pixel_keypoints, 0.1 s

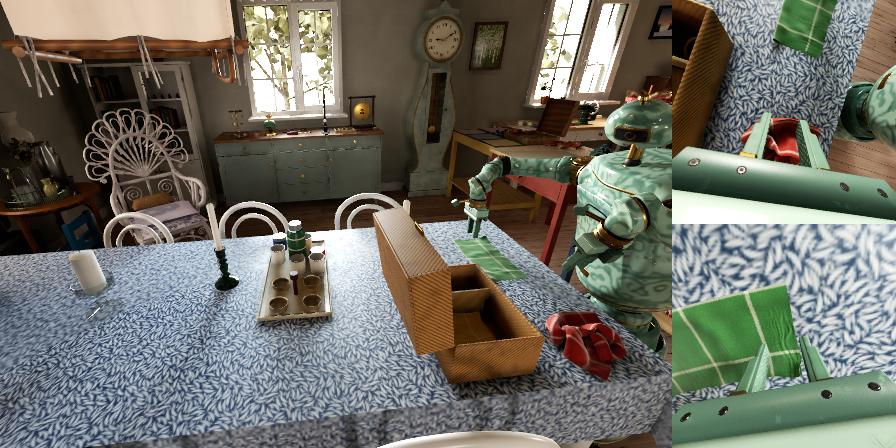R 576 37 1335, 3 92 40, -7 -40 91, 40. L 632 108 837, -7 63 77, 98 -12 18, 34. Base. Camera 683, -3 -90 -44

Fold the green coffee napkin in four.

R639473501638517501631508501 L769519500 B500500500
